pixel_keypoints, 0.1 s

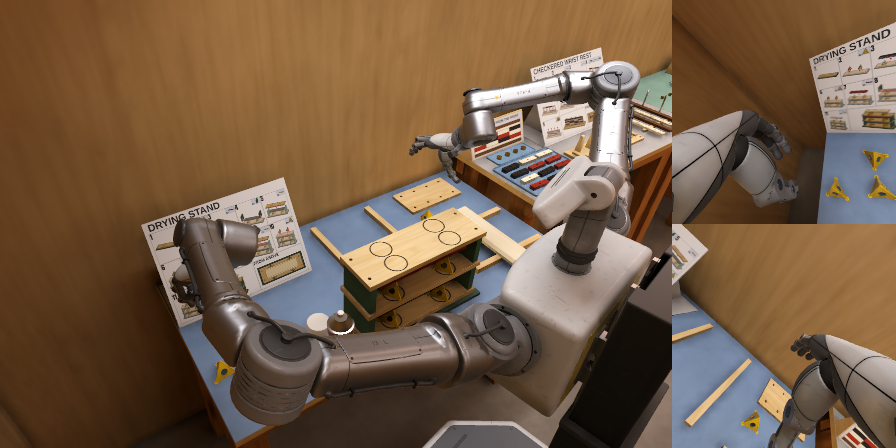R 291 -163 1513, -2 68 73, -62 -58 53, 104, tips 6 -34 118, 25 136 118, 7 137 118, -11 137 115. L -282 165 1087, 1 78 62, 96 18 -24, 39, tips 14 -23 134, 26 -78 135, 7 -79 135, -10 -43 71. Base. Camera 1085, -1 -78 -62

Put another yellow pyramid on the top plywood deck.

R604369542611431543583398539t500499499m500500500r500500500 L358552500380616501358609499t500500500m500500500r500500500 B500500500
